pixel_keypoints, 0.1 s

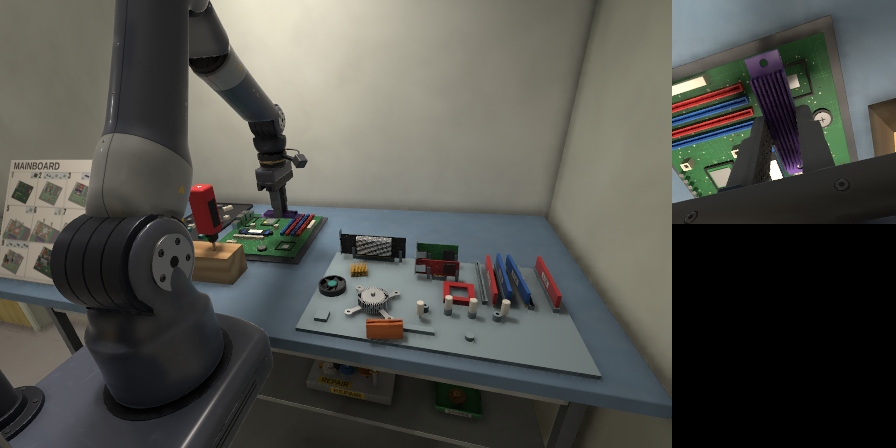R -142 -34 827, 7 90 42, -26 42 -87, 23. Base. Camera 424, -7 -90 -42

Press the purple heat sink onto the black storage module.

R424411540434474526430478551 B500500500
